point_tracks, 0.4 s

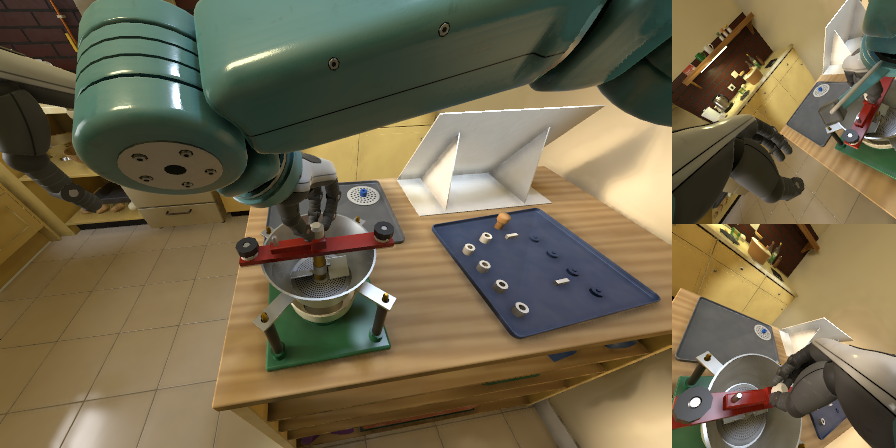R -31 5 327, 5 69 72, 53 -64 56, 9, tips 15 35 124, 24 57 125, 6 62 125. L -234 -42 247, 1 74 68, -17 67 -73, 36, tips 15 -21 124, 24 -72 125, 7 -72 125. Base. Camera 1299, 0 -74 -67
0: (297.6, 145.8, 0.240)
1: (306.0, 233.3, 0.319)
2: (318.3, 219.7, 0.335)
3: (0.015, 0.035, 0.124)
4: (0.024, 0.057, 0.125)
5: (0.006, 0.062, 0.125)
10: (-1.8, 36.7, 0.166)
11: (84.3, 198.8, 0.227)
12: (130.6, 169.5, 0.267)
13: (0.015, -0.021, 0.124)
14: (0.024, -0.072, 0.125)
15: (0.007, -0.072, 0.125)
base: (0.000, 0.000, 0.000)

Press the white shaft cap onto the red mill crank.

0: (298.8, 156.5, 0.248)
1: (308.7, 237.2, 0.329)
2: (316.9, 227.8, 0.341)
3: (0.016, 0.053, 0.118)
4: (0.022, 0.049, 0.122)
5: (0.006, 0.052, 0.121)
10: (-1.8, 36.9, 0.166)
11: (84.3, 198.9, 0.227)
12: (130.5, 169.6, 0.267)
13: (0.016, -0.021, 0.124)
15: (0.006, -0.072, 0.125)
